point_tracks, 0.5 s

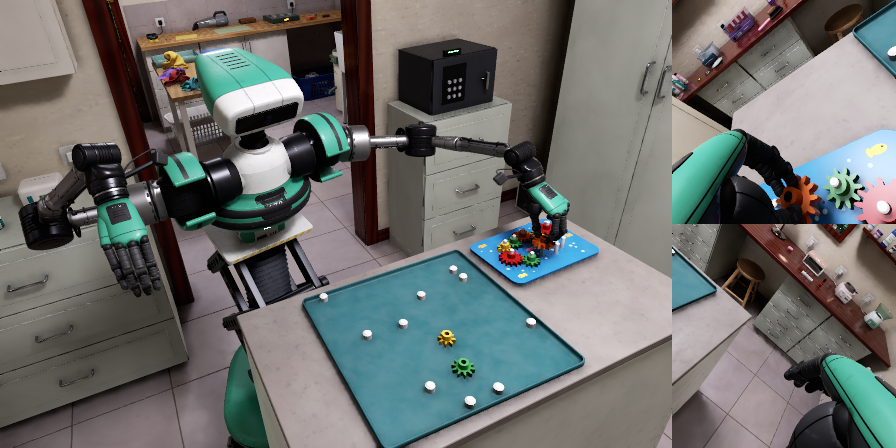R -353 84 901, 7 85 52, 50 43 -76, 96, tips 15 -12 123, 21 106 124, 4 106 125, -13 107 122, -28 104 102. L 537 31 1243, 11 85 52, -59 -36 72, 13, tips 15 -31 124, 24 -60 125, 6 -59 126, -10 -43 56, -22 -42 51. Base. Camera 1665, -7 -85 -52
0: (126.6, 212.7, 0.838)
1: (139.6, 253.3, 0.944)
2: (151.9, 284.3, 0.857)
3: (0.015, -0.012, 0.123)
4: (0.021, 0.106, 0.124)
5: (0.004, 0.106, 0.125)
6: (-0.013, 0.107, 0.122)
7: (-0.028, 0.104, 0.102)
10: (549.4, 194.0, 1.181)
11: (538.0, 232.6, 1.255)
12: (549.7, 237.5, 1.231)
13: (0.015, -0.031, 0.124)
14: (0.024, -0.060, 0.125)
15: (0.006, -0.059, 0.126)
16: (-0.010, -0.043, 0.056)
17: (-0.022, -0.042, 0.051)
base: (0.000, 0.000, 0.000)

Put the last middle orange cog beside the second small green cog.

0: (126.6, 212.6, 0.838)
1: (139.6, 253.2, 0.945)
2: (151.9, 284.2, 0.857)
10: (548.6, 199.6, 1.190)
11: (539.6, 238.7, 1.259)
12: (546.5, 241.6, 1.245)
13: (0.015, -0.039, 0.122)
14: (0.024, -0.057, 0.124)
15: (0.006, -0.054, 0.124)
16: (-0.011, -0.044, 0.056)
